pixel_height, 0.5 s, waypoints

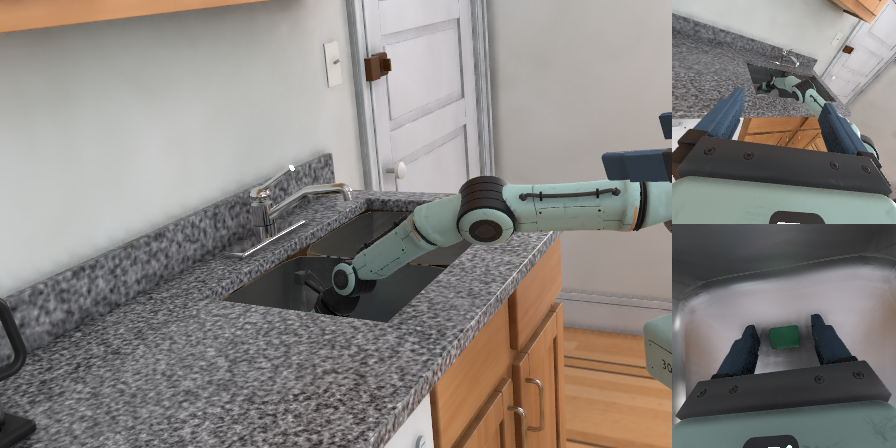R -148 680 1406, -57 77 30, 47 0 88, 66. L 305 190 801, -56 16 81, 78 -21 58, 94. Camera 702, -3 29 96, 99 11 0

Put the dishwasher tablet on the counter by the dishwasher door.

R298352021500500500463 L645144512
